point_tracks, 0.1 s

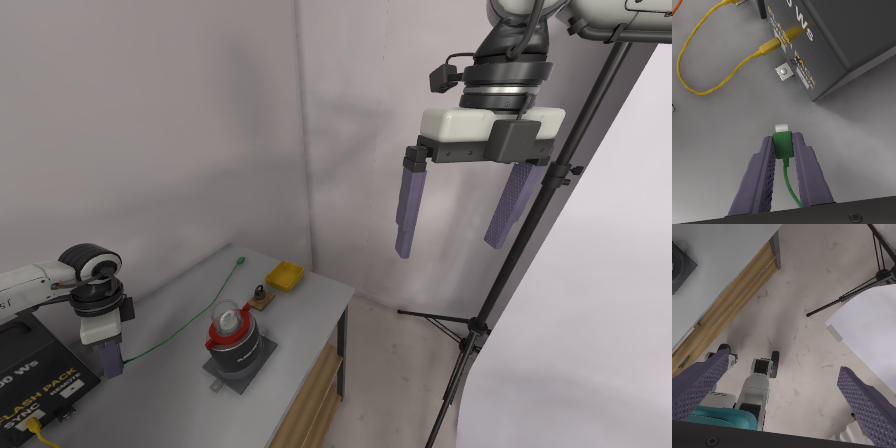R 159 25 312, 0 86 51, 99 -8 13, 128. L -481 306 486, -20 91 36, -66 -39 64, 21. Base. Camera 1391, 0 -86 -51
0: (477.4, 153.0, 0.251)
1: (399.0, 245.8, 0.302)
2: (496.8, 236.2, 0.322)
10: (103.7, 322.3, 0.443)
11: (113.0, 356.8, 0.499)
12: (113.3, 371.9, 0.472)
base: (0.000, 0.000, 0.000)

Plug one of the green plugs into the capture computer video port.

0: (477.6, 153.0, 0.250)
1: (399.0, 245.7, 0.302)
2: (496.9, 236.2, 0.322)
10: (97.2, 320.4, 0.405)
11: (111.2, 357.9, 0.461)
12: (107.6, 367.3, 0.445)
